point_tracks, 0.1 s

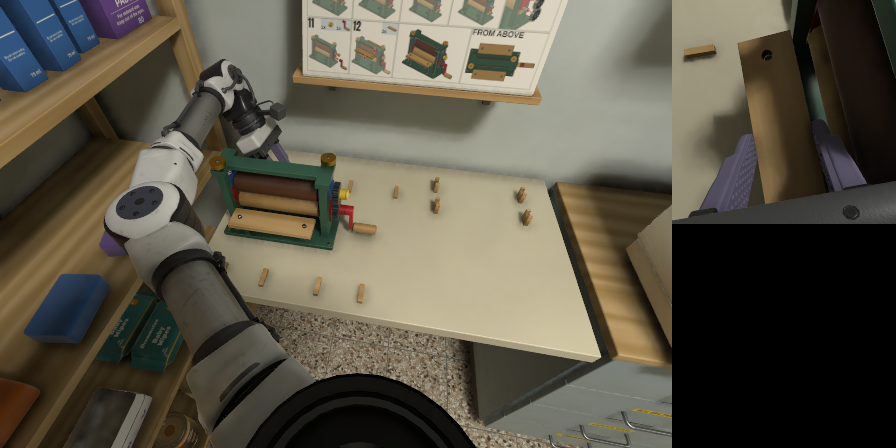R -118 -116 760, 46 72 52, -18 65 -74, 47. Base. Head 10 50. Camera 603, 0 -65 -76
0: (252.7, 127.1, 0.698)
1: (287.7, 164.9, 0.784)
2: (279.1, 180.5, 0.735)
base: (0.000, 0.000, 0.000)
head: (0.183, 0.868)

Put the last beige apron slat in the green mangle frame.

0: (253.5, 130.6, 0.704)
1: (287.5, 168.8, 0.787)
2: (280.3, 182.1, 0.745)
head: (0.181, 0.868)
